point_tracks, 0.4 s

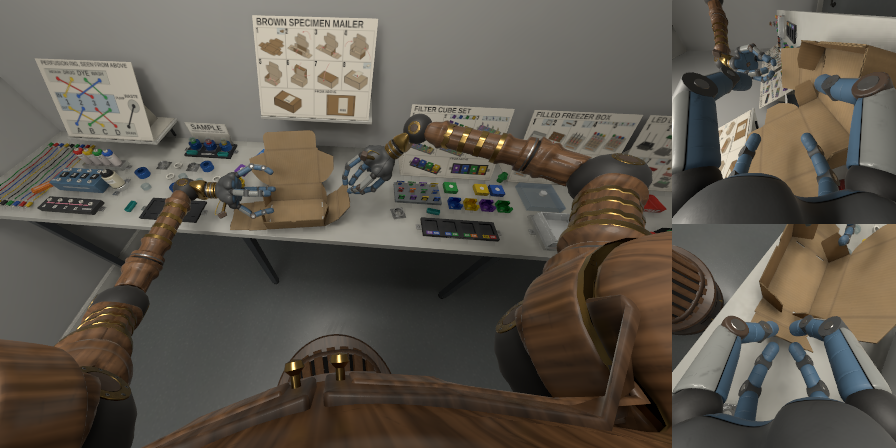R 59 -141 824, -64 49 59, 14 -69 71, 29, tips 0 -24 179, 25 0 178, 0 25 179, -24 0 179. L -250 -120 834, 99 1 14, -3 98 20, 120, tips 0 69 179, 71 0 179, 0 -71 179, -62 -6 178. Base. Head -8 56. Camera 763, 0 -56 -83
0: (375.4, 163.7, 0.753)
1: (350.4, 188.6, 0.806)
2: (351.6, 181.0, 0.842)
3: (0.000, -0.024, 0.179)
4: (0.025, 0.000, 0.178)
5: (0.000, 0.025, 0.179)
6: (-0.024, 0.000, 0.179)
10: (234.0, 190.0, 0.817)
11: (268.4, 209.5, 0.848)
12: (267.5, 171.5, 0.820)
13: (0.000, 0.069, 0.179)
14: (0.071, 0.000, 0.179)
15: (0.000, -0.071, 0.179)
16: (-0.062, -0.006, 0.178)
base: (0.000, 0.000, 0.000)
head: (-0.138, 0.969)

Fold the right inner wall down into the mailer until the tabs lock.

0: (390.5, 173.6, 0.788)
1: (361.3, 192.7, 0.828)
2: (363.5, 187.9, 0.868)
5: (0.000, 0.024, 0.179)
6: (-0.025, -0.001, 0.179)
10: (235.4, 191.6, 0.826)
11: (269.6, 211.1, 0.853)
12: (268.2, 172.4, 0.826)
13: (0.000, 0.072, 0.179)
16: (-0.071, 0.001, 0.178)
